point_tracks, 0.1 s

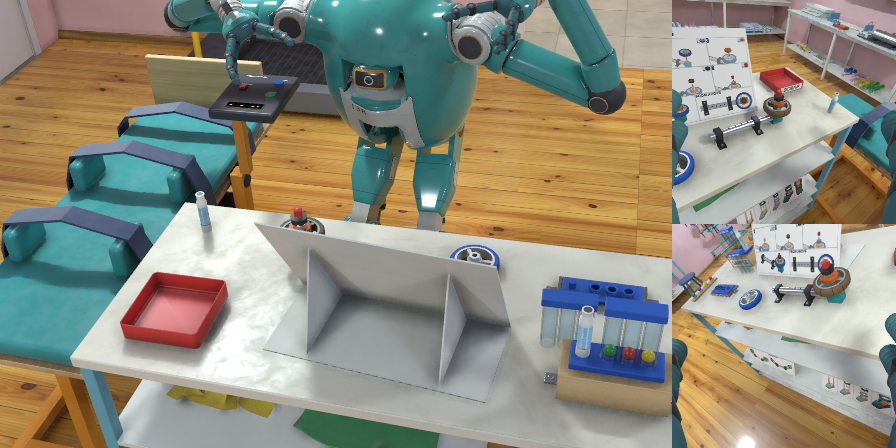R -168 -371 1947, 46 74 -49, -84 54 2, 126, tips 0 -75 146, 12 74 147, -12 74 147. L 283 -398 1781, -79 53 -30, -59 -53 61, 126, tips 0 75 145, 12 -74 147, -12 -74 147. Base. Camera 1128, -8 -80 -59
0: (238.4, 23.9, 2.005)
1: (287.4, 40.0, 1.945)
2: (232.7, 75.2, 1.948)
3: (0.000, -0.075, 0.146)
4: (0.012, 0.074, 0.147)
5: (-0.012, 0.074, 0.147)
10: (515.4, 2.5, 1.817)
11: (449.1, 15.6, 1.826)
12: (497.9, 43.3, 1.736)
13: (0.000, 0.075, 0.145)
14: (0.012, -0.074, 0.147)
15: (-0.012, -0.074, 0.147)
base: (0.000, 0.000, 0.000)

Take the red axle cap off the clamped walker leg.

0: (238.8, 24.6, 2.002)
1: (287.9, 41.0, 1.942)
2: (233.1, 76.2, 1.946)
10: (516.3, 3.9, 1.814)
11: (449.9, 16.9, 1.823)
12: (498.8, 45.0, 1.734)
base: (0.019, 0.017, 0.024)
